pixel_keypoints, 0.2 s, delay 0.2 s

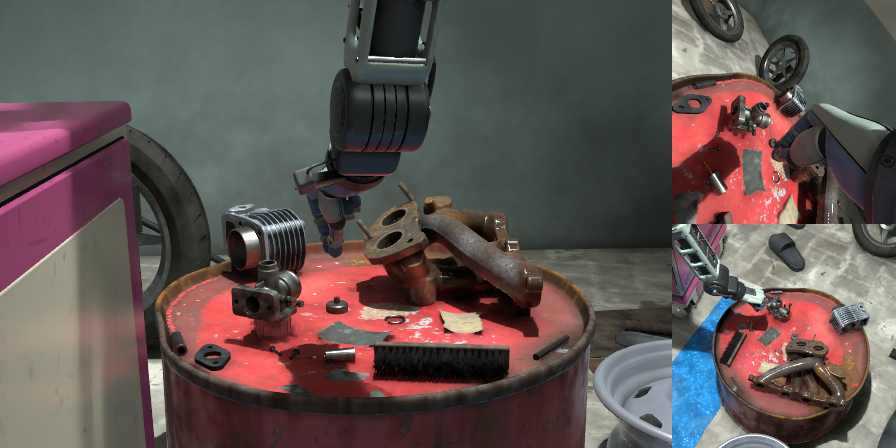R -4 24 979, 8 89 45, -46 -37 81, 0, tips 13 34 104, 14 43 105, 6 37 60, -8 34 53, -18 33 48. Camera 678, -3 -97 -25

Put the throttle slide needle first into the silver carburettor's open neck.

R509418510508578488496559506t500483500i499518500m500500503r500500503l501500501
